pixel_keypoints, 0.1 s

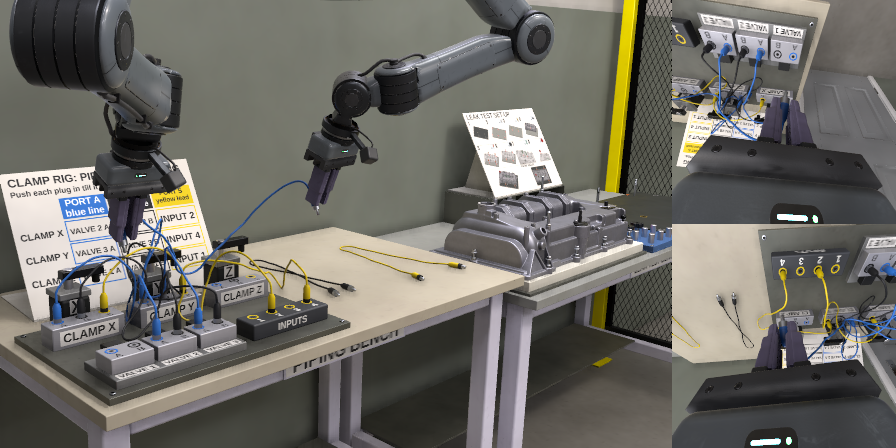R -35 -52 1485, -30 85 42, -61 17 -78, 12. L -319 9 1191, -25 84 48, -76 13 -64, 12. Base. Camera 537, 2 -97 -22

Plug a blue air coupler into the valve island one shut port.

R500372500484456497477458503 L299402500282508504295506497 B497534491
